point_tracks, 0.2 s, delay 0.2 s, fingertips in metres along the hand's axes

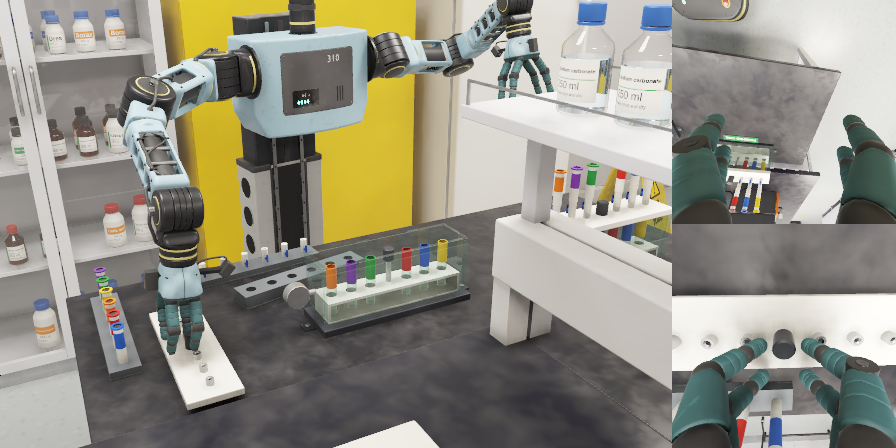R -257 186 1085, -6 95 30, 43 30 -85, 32, tips 19 -24 131, 19 24 131, -19 24 131, -19 -24 131. L 468 -325 1628, 17 97 16, 84 -22 49, 112, tips 19 66 131, 19 -66 131, -19 -66 131, -19 66 131. Base. Camera 615, -3 -93 -38
0: (177.5, 268.3, 1.048)
1: (175.1, 329.2, 1.107)
2: (182.2, 343.3, 1.063)
3 thumb: (0.019, -0.024, 0.131)
4 index: (0.019, 0.024, 0.131)
5 middle: (-0.019, 0.024, 0.131)
6 ring: (-0.019, -0.024, 0.131)
10: (518.9, 41.8, 1.609)
11: (543.0, 88.0, 1.660)
12: (505.8, 94.6, 1.595)
13 thumb: (0.019, 0.066, 0.131)
14 index: (0.019, -0.066, 0.131)
15 middle: (-0.019, -0.066, 0.131)
16 ring: (-0.019, 0.066, 0.131)
base: (0.000, 0.000, 0.000)

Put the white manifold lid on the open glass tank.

0: (178.1, 267.9, 1.049)
1: (176.2, 329.8, 1.104)
2: (182.2, 341.8, 1.066)
3 thumb: (0.019, -0.019, 0.131)
4 index: (0.019, 0.021, 0.131)
5 middle: (-0.019, 0.019, 0.131)
6 ring: (-0.019, -0.018, 0.131)
10: (518.8, 41.8, 1.609)
11: (543.0, 87.9, 1.660)
12: (505.7, 94.6, 1.595)
